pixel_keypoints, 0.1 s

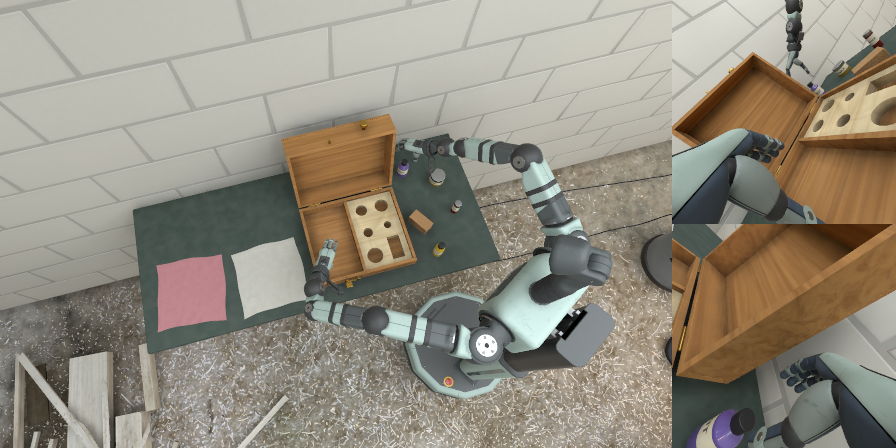R 275 -272 1692, -18 25 95, -84 -54 -2, 67, tips 13 0 105, 18 79 106, 3 79 105, -10 79 102. L -16 115 1571, 12 -4 99, -22 97 6, 81, tips 13 10 103, 18 -89 104, 3 -89 105, -11 -90 102. Base. Camera 2484, -1 -35 -94

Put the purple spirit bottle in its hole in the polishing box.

R578381512576408511558391511t500500499i500500500m500500500r500501500 L490551502492565502498526501 B500500500
